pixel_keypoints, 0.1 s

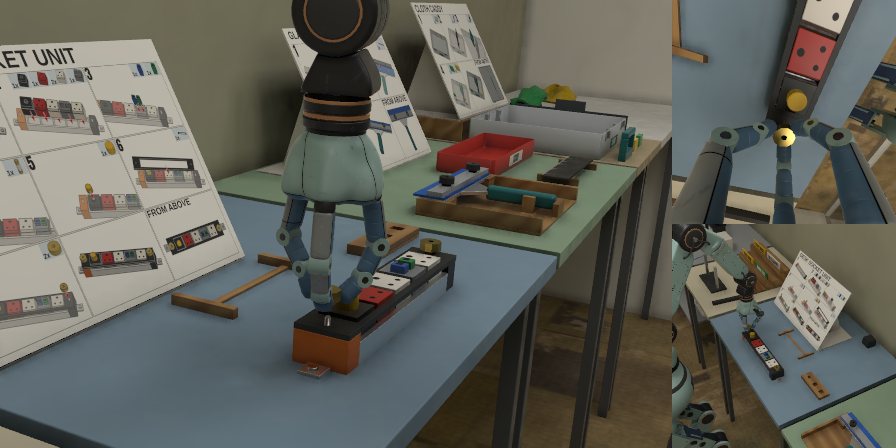R -8 60 805, -5 96 28, 77 22 -60, 20, tips 0 -18 146, 15 9 147, -15 9 146. Base. Camera 1145, 6 -96 -26

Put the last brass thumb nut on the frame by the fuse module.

R499412498481596493502607504t500510495i486492492m514493493
